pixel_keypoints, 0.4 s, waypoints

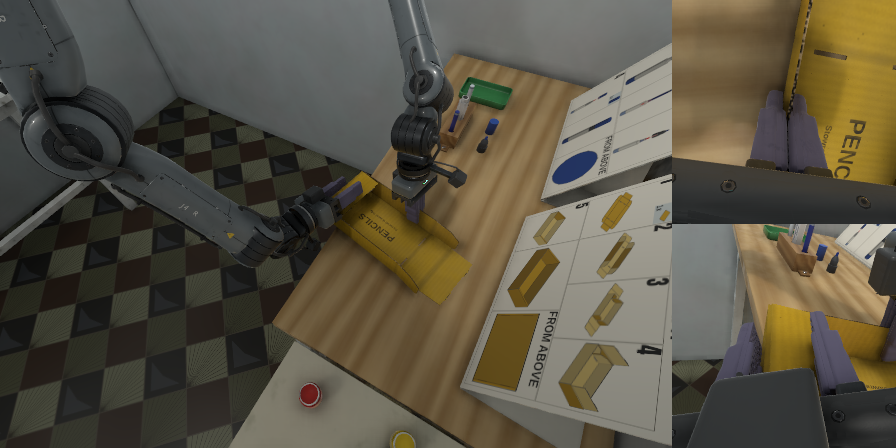R 30 -86 744, 72 -55 43, 65 30 -70, 43. L 181 -21 738, 18 68 71, -69 60 -40, 5. Base. Camera 1445, -4 -54 -84

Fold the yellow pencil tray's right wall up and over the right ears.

R473479500504442508521451517 L577423500575489502580481498 B500500500
